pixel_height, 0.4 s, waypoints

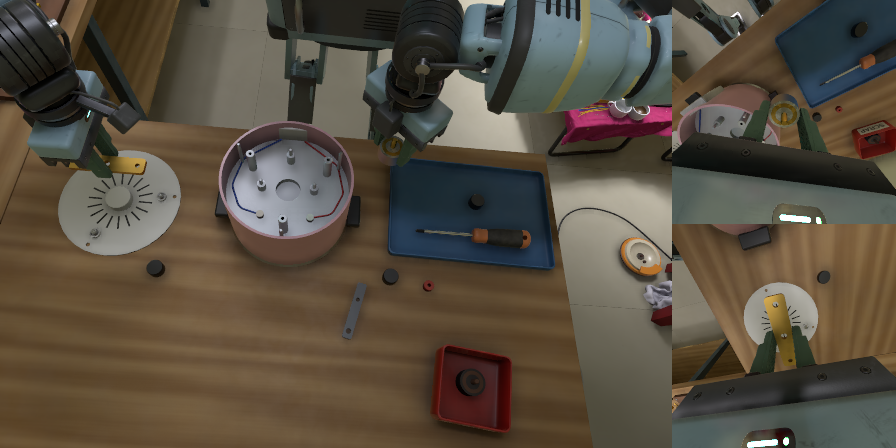R -290 552 327, 0 100 0, -5 0 -100, 23. L 123 549 366, 1 100 0, 67 0 -74, 39. Base. Camera 730, 6 92 40, 100 -7 0

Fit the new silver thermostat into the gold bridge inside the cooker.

R104160177500500500494 L288163166500500501494 B500500500
